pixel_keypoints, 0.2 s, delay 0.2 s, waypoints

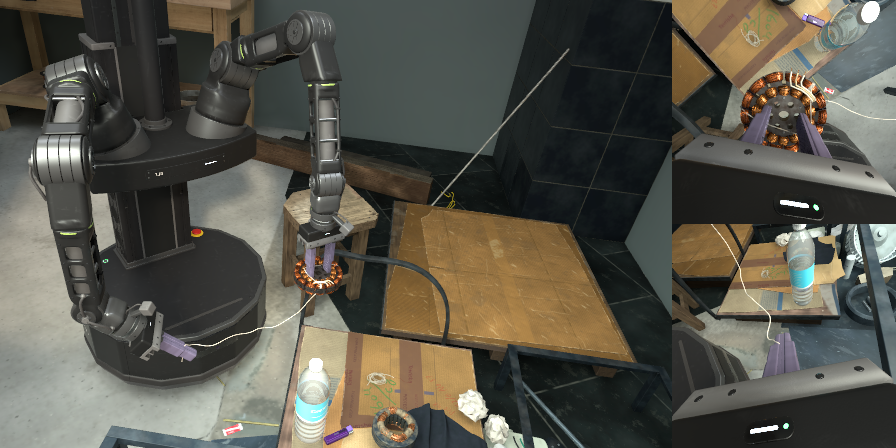R -355 315 1236, 67 53 52, 20 55 -81, 0. L -46 120 1345, -9 84 54, -84 23 -49, 42. Camera 1212, 9 -84 -54

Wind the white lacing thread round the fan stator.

R307609528349637524349645524 L491550546476607544501597544
